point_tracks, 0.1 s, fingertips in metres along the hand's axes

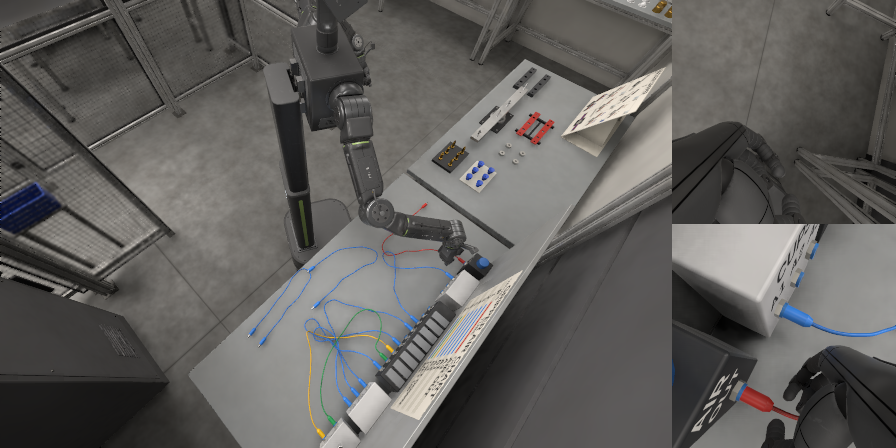R 474 127 1188, 67 10 73, -54 74 39, 11, tips 15 23 91, 14 56 92, 6 37 61, -8 34 53, -18 33 48. L 175 -702 1528, 34 94 -8, -16 -3 -99, 9, tips 14 -24 90, 15 -55 91, 6 -36 62, -8 -34 55, -18 -33 50. Base. Camera 1160, 2 -46 -89
0: (443.0, 254.8, 1.100)
1: (458.3, 252.6, 1.182)
2: (452.8, 258.2, 1.194)
3 thumb: (0.015, 0.023, 0.091)
4 index: (0.014, 0.056, 0.092)
5 middle: (0.006, 0.037, 0.061)
6 ring: (-0.008, 0.034, 0.053)
7 little: (-0.018, 0.033, 0.048)
10: (361.4, 62.8, 1.537)
11: (369.4, 82.7, 1.513)
12: (369.7, 85.5, 1.542)
13 thumb: (0.014, -0.024, 0.090)
14 index: (0.015, -0.055, 0.091)
15 middle: (0.006, -0.036, 0.062)
16 ring: (-0.008, -0.034, 0.055)
17 little: (-0.018, -0.033, 0.050)
base: (0.000, 0.000, 0.000)

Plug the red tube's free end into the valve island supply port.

0: (444.3, 253.3, 1.082)
1: (458.6, 249.3, 1.167)
2: (453.7, 255.1, 1.178)
5 middle: (0.006, 0.037, 0.062)
6 ring: (-0.009, 0.034, 0.054)
10: (361.2, 62.8, 1.537)
11: (369.3, 82.6, 1.513)
12: (369.6, 85.4, 1.542)
16 ring: (-0.009, -0.034, 0.056)
